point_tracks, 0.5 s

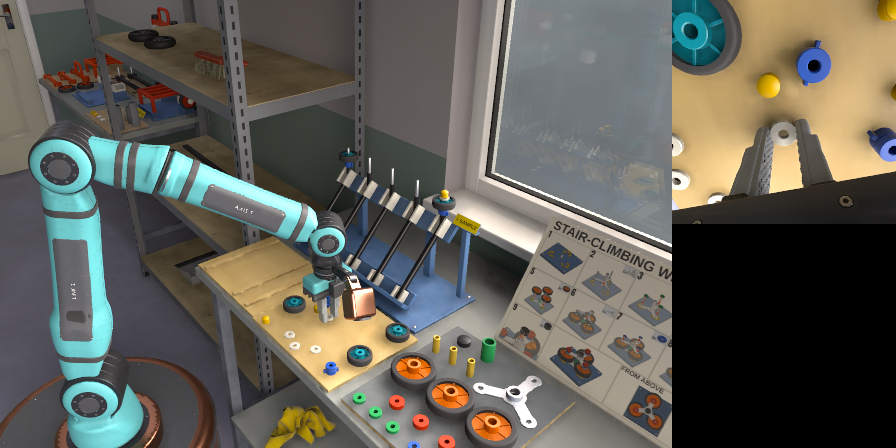R -18 217 1442, 2 87 49, 80 -31 52, 22. Base. Camera 924, -2 -87 -49
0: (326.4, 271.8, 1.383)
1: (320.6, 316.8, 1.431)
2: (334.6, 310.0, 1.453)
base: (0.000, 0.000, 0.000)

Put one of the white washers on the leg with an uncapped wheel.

0: (331.0, 222.3, 1.411)
1: (327.0, 267.3, 1.462)
2: (337.3, 262.8, 1.478)
